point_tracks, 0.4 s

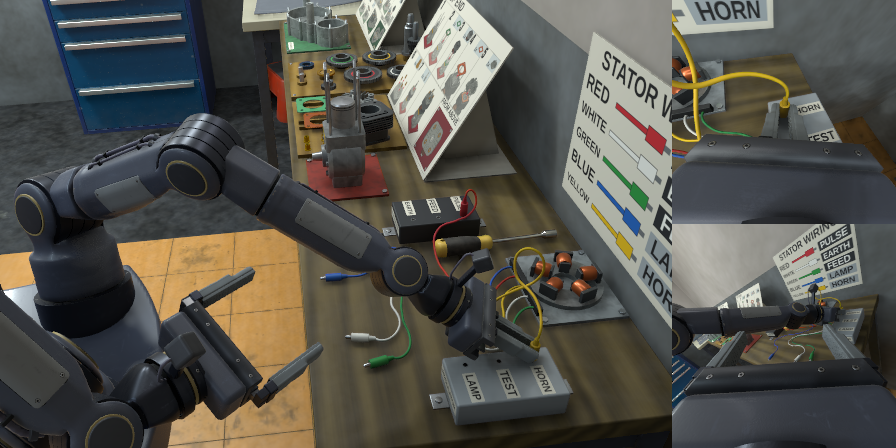R -67 104 695, 68 -39 62, 67 68 -30, 110. L 278 180 885, 85 50 13, -23 58 -78, 13. Camera 737, -4 -81 -58
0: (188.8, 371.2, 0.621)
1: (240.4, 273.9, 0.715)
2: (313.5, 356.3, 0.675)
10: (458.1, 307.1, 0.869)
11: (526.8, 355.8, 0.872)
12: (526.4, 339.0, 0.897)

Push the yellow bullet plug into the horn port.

0: (188.5, 371.1, 0.621)
1: (240.1, 273.8, 0.715)
2: (313.2, 356.1, 0.675)
10: (457.6, 305.6, 0.869)
11: (526.4, 359.3, 0.864)
12: (525.8, 332.8, 0.905)
